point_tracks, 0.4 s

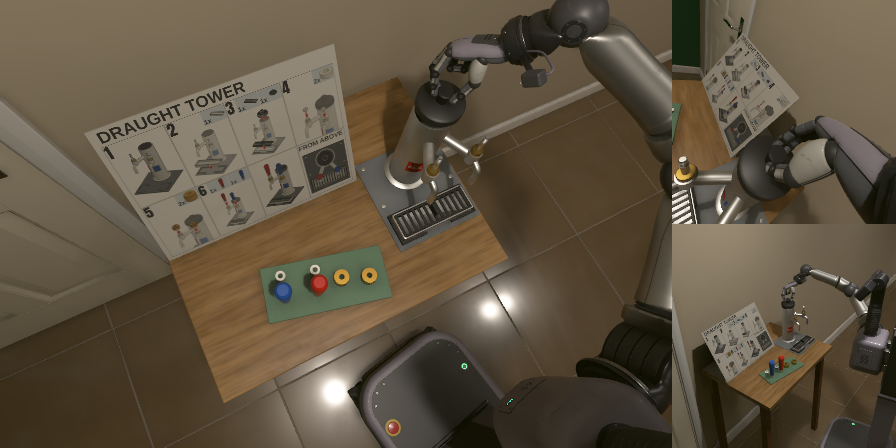R 176 -211 696, -26 55 79, -82 -56 12, 17, tips 13 24 104, 20 54 106, 6 53 105, -8 36 46. Base. Camera 1668, 7 -31 -95
0: (484.2, 22.8, 0.601)
1: (454.4, 97.5, 0.694)
2: (434.9, 85.6, 0.698)
3: (0.013, 0.024, 0.104)
4: (0.020, 0.054, 0.106)
5: (0.006, 0.053, 0.105)
6: (-0.008, 0.036, 0.046)
base: (0.000, 0.000, 0.000)

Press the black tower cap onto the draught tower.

0: (484.4, 25.3, 0.602)
1: (450.8, 97.1, 0.696)
2: (439.3, 90.2, 0.698)
3: (0.015, 0.043, 0.097)
4: (0.018, 0.043, 0.102)
5: (0.005, 0.045, 0.101)
